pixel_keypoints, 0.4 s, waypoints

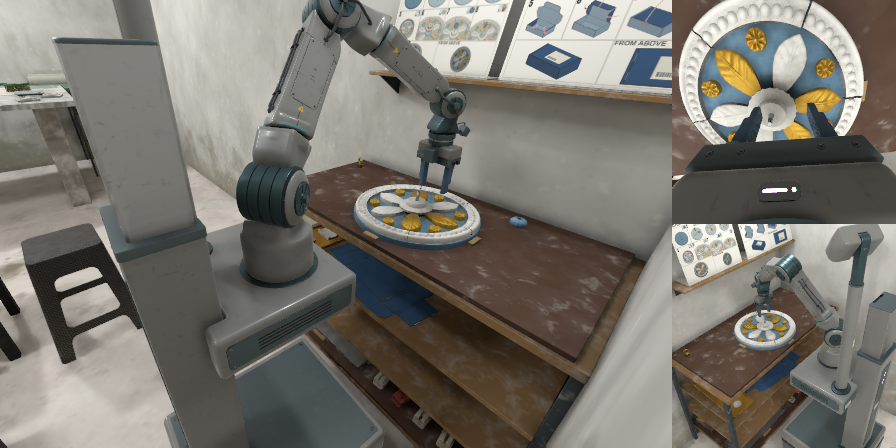R 279 -112 910, -1 87 50, 59 41 -69, 65. Base. Camera 458, 2 -87 -49

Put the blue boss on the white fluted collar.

R656397485632451486659462502
